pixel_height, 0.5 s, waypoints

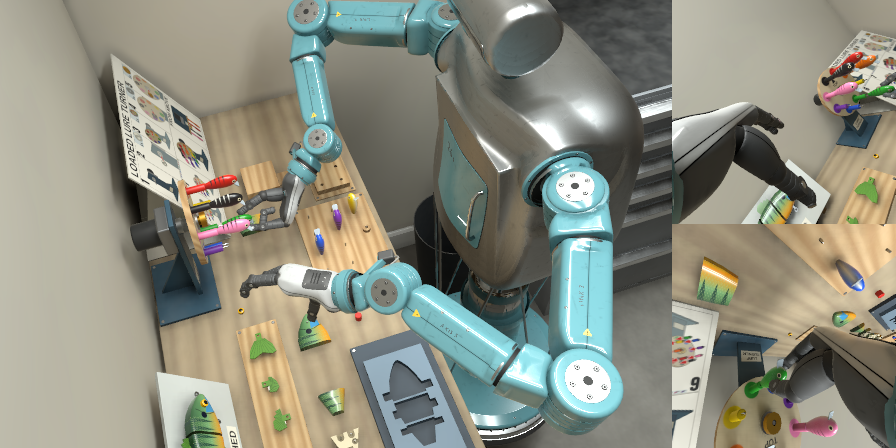R -267 1043 859, -95 2 -30, 21 75 -62, 6, tips 16 32 124, 15 60 125, 7 45 62. L -161 918 576, -50 86 10, 83 51 -20, 96, tips 15 12 123, 21 -106 124, 4 -106 125. Base. Camera 1182, -6 78 62, 100 8 0

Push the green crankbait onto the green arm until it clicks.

R243218138500500500494t502515495i502487495m500500500 L280301264 B500500500
